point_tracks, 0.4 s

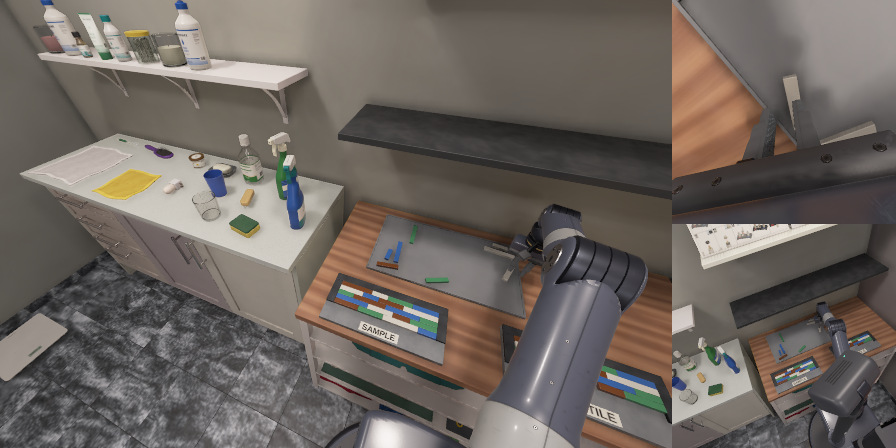R 584 148 808, 3 71 71, -77 -44 47, 22. Base. Camera 1535, 0 -73 -69
0: (536.5, 244.8, 0.723)
1: (523.6, 272.4, 0.798)
2: (509.3, 265.6, 0.817)
base: (0.000, 0.000, 0.000)

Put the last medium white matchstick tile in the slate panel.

0: (531.9, 242.1, 0.734)
1: (519.8, 269.1, 0.810)
2: (506.1, 261.9, 0.831)
